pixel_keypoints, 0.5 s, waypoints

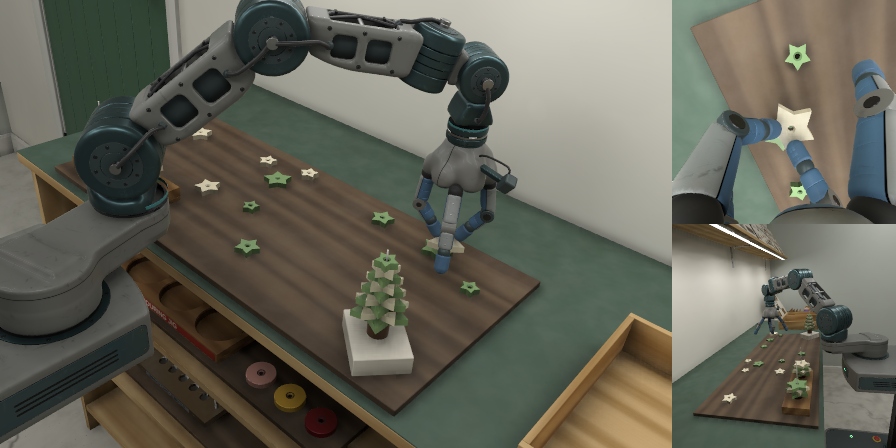R 181 8 1045, -6 83 55, -97 -19 18, 15, tips 0 -17 157, 99 0 155, 0 17 158, -106 0 152. Base. Camera 639, 6 -84 -54

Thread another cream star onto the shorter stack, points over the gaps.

R551350515549453514537449512t500519489i498500501m500470480r507500504 B500500500
